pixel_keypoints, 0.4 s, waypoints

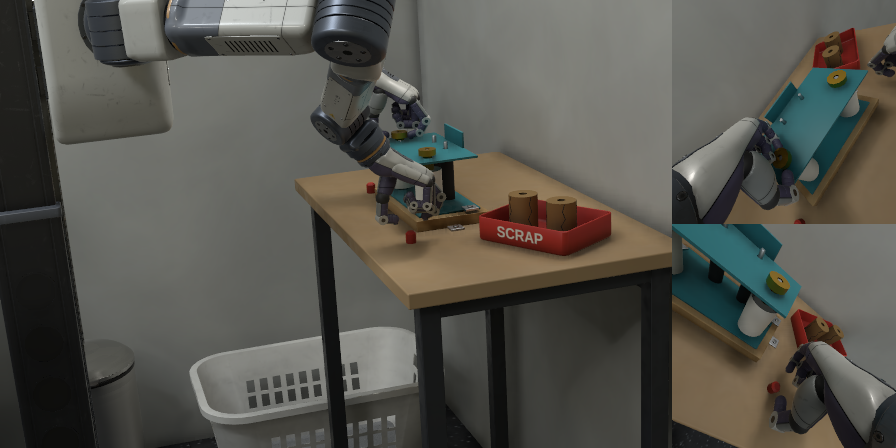R 120 1 1787, 8 96 28, 97 -13 19, 22, tips 16 21 106, 17 73 108, 7 43 74, -10 40 66, -22 39 59. L 115 -151 2016, 7 96 28, -98 1 19, 19, tips 17 -23 107, 17 -70 107, 6 -44 74, -10 -40 66, -22 -39 59. Base. Camera 540, -8 -96 -28

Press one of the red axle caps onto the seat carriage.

R569392500t500500500m500500500r500500499l500500499 L558277500555378493568372507t500500500i500500500m500500500r500500500l500500500 B500500500
